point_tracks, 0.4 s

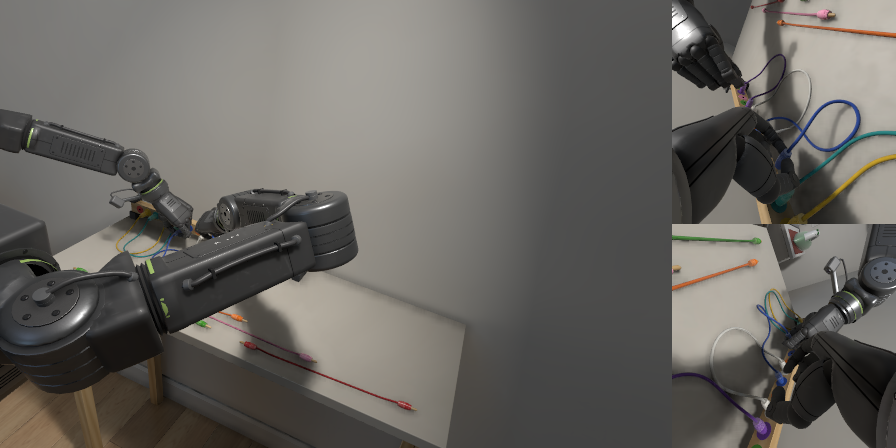R -275 42 985, 1 53 85, -91 -34 22, 10, tips 14 23 90, 14 56 92, 6 37 62, -8 34 56, -18 32 50. L -391 28 1057, -12 64 76, -90 -39 19, 2, tips 14 -28 90, 15 -47 91, 6 -38 53, -8 -35 48, -18 -35 43. Base. Camera 647, 16 -85 -50
0: (202.5, 212.7, 0.884)
1: (222.1, 243.5, 0.982)
2: (211.0, 238.9, 0.989)
3: (0.014, 0.023, 0.090)
4: (0.014, 0.056, 0.092)
5: (0.006, 0.037, 0.062)
6: (-0.008, 0.034, 0.056)
7: (-0.018, 0.032, 0.050)
10: (169.2, 201.4, 0.965)
11: (174.3, 232.5, 1.059)
12: (181.5, 235.9, 1.055)
13: (0.014, -0.028, 0.090)
14: (0.015, -0.047, 0.091)
15: (0.006, -0.038, 0.053)
16: (-0.008, -0.035, 0.048)
17: (-0.018, -0.035, 0.043)
base: (0.000, 0.000, 0.000)

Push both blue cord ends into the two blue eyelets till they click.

0: (202.4, 212.7, 0.884)
1: (222.1, 243.5, 0.982)
2: (210.8, 238.8, 0.989)
10: (172.7, 201.7, 0.974)
11: (177.3, 232.3, 1.067)
12: (184.0, 235.5, 1.063)
13: (0.015, -0.035, 0.087)
14: (0.016, -0.040, 0.088)
15: (0.006, -0.037, 0.054)
16: (-0.009, -0.035, 0.047)
